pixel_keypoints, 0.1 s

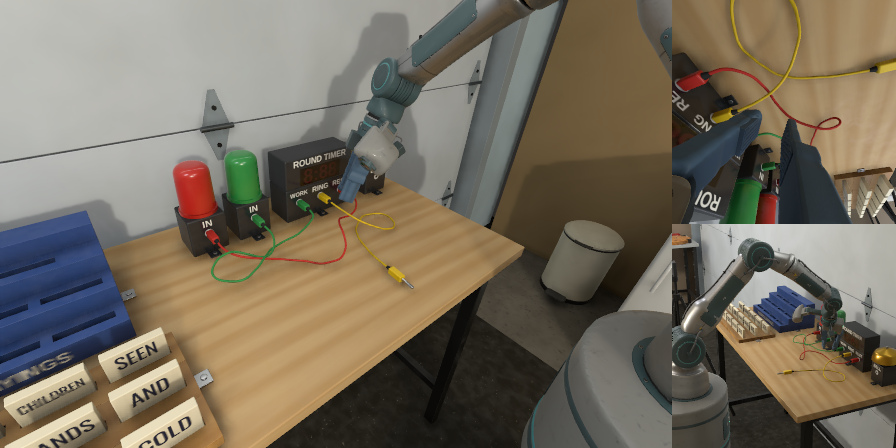R 25 -64 765, -37 84 40, 7 45 -89, 29. Base. Camera 471, 4 -84 -55

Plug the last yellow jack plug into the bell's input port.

R535384493512458479521470482 B500500500
